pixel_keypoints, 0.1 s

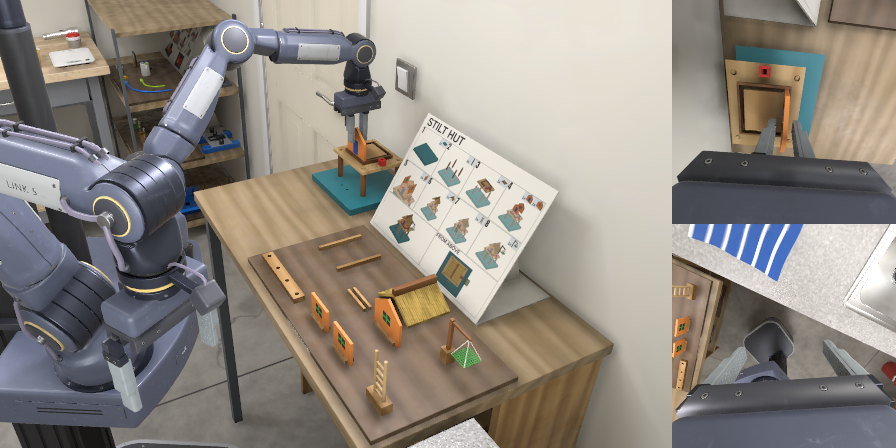R -189 163 718, 0 84 54, -55 45 -70, 110. L 54 -226 1595, 0 84 54, -88 25 -39, 22. Base. Camera 827, 0 -84 -54

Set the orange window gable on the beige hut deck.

R320586499375661500293763500 L520283487506356482534347493 B500500500
